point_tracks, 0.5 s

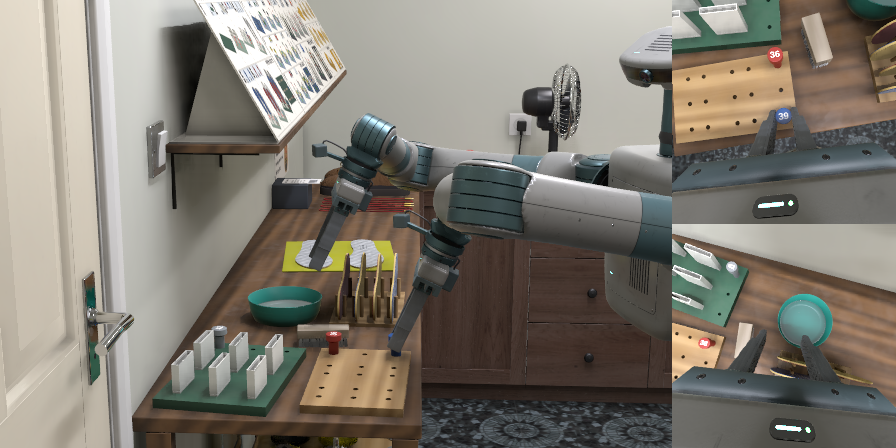R -37 66 1957, -41 89 19, -2 -22 98, 64. L 106 203 1783, -41 88 25, 12 -22 97, 26. Base. Camera 1446, -1 -98 -22
0: (342.0, 201.4, 1.934)
1: (315.9, 263.0, 1.916)
2: (315.9, 251.8, 1.998)
10: (425.2, 279.5, 1.753)
11: (396.6, 334.8, 1.805)
12: (395.0, 343.4, 1.760)
base: (0.000, 0.000, 0.000)

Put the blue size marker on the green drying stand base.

10: (406.5, 256.3, 1.748)
11: (378.2, 313.3, 1.795)
12: (376.4, 319.6, 1.760)
